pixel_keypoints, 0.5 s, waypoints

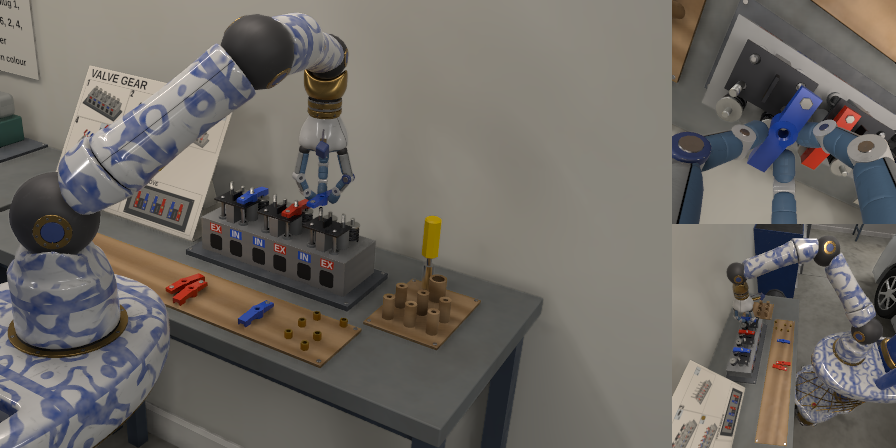R -25 -57 1463, -4 91 42, -86 -24 45, 20, tips 0 -22 147, 16 9 146, -11 7 146. Base. Camera 737, 4 -90 -43

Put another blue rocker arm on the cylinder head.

R485371508489466508478462503t500503498i499497499m500498500 B500500500
